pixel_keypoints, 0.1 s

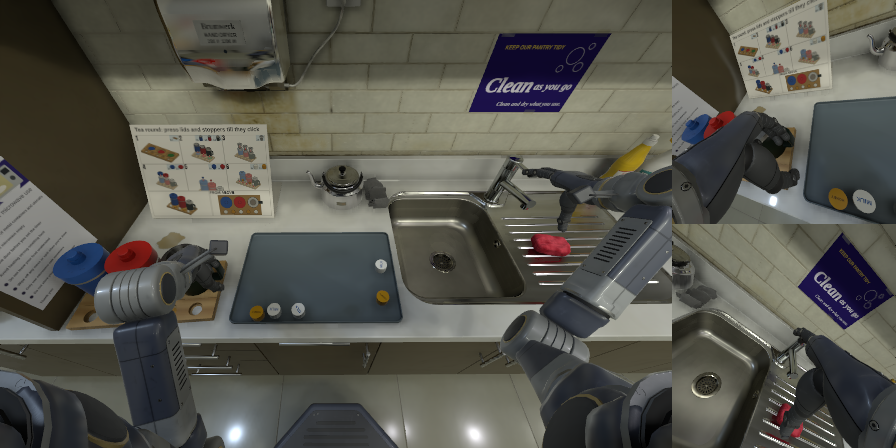R 484 -41 604, 0 49 87, -1 -87 49, 96, tips -12 -11 117, 26 138 102, 4 140 113, -16 134 108, -36 121 88. L -270 115 565, 17 52 84, 55 66 -52, 46, tips 15 -16 124, 23 -77 126, 7 -78 125, -10 -40 66, -21 -39 60. Base. Head 0 49. Camera 651, 0 -66 -75

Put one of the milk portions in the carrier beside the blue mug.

R743423500711505500691444500i500501499m499500500r500499500l500500500 L366560506408605507393571508t500500500i501500500r500500500l500500499 B500500500
